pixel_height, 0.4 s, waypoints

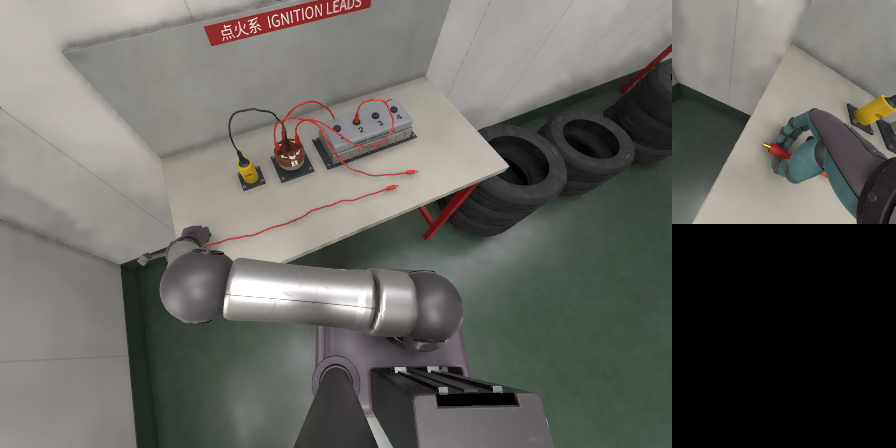R -466 819 302, -15 99 -5, -33 0 94, 24, tips 15 27 124, 24 66 125, 6 66 125, -10 40 66, -21 39 60. Base. Camera 835, 0 90 43, 100 0 0

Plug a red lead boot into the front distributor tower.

R197247014501500500488t500506500i500494500m500494500r500500499l500500500 B500500500
